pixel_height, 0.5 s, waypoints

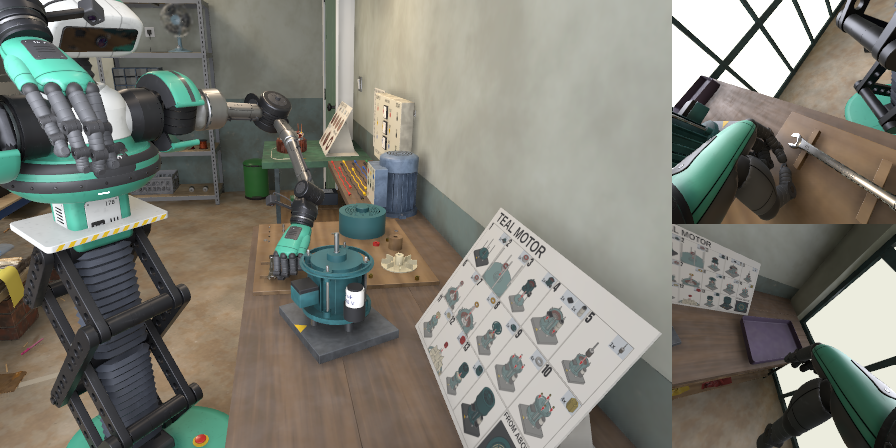R -311 115 552, 0 100 0, 80 0 -60, 96, tips 15 -12 123, 21 106 124, 4 106 125, -13 107 122, -28 104 102. L -121 524 1015, -1 100 0, 37 0 93, 0, tips 18 -34 106, 19 -56 108, 6 -43 70, -9 -40 62, -21 -39 56. Base. Camera 539, 0 35 94, 100 0 0

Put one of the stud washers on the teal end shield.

R081153424 L286266047500500500499t500497499i500504498m500500495r500499497l500498497
